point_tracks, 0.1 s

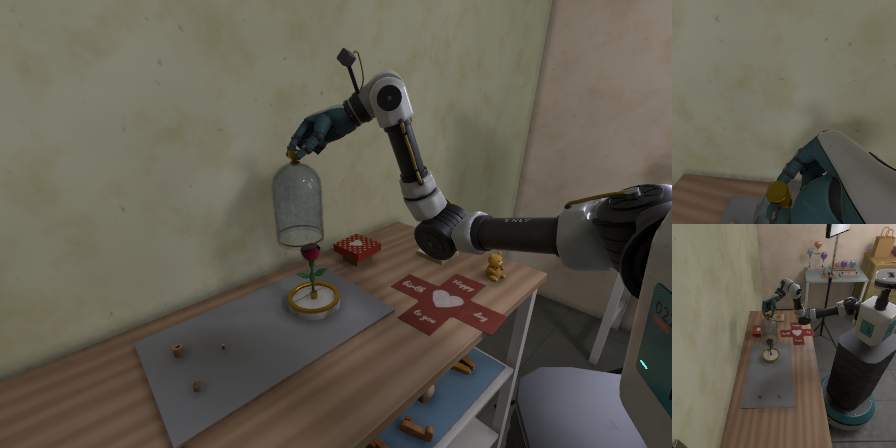R -85 -151 700, -59 79 -16, -59 -29 75, 10, tips 14 29 124, 16 64 126, 6 45 63, -10 43 56, -22 41 51. Base. Camera 540, -3 -92 -38
0: (328.6, 109.9, 0.719)
1: (298.2, 152.4, 0.688)
2: (291.2, 150.5, 0.711)
3: (0.014, 0.029, 0.124)
4: (0.016, 0.064, 0.126)
5: (0.006, 0.045, 0.063)
6: (-0.010, 0.043, 0.056)
7: (-0.022, 0.041, 0.051)
base: (0.000, 0.000, 0.000)

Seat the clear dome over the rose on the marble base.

0: (335.4, 111.6, 0.738)
1: (304.7, 152.6, 0.712)
2: (300.0, 151.4, 0.727)
3: (0.018, 0.053, 0.116)
4: (0.019, 0.042, 0.117)
5: (0.006, 0.044, 0.064)
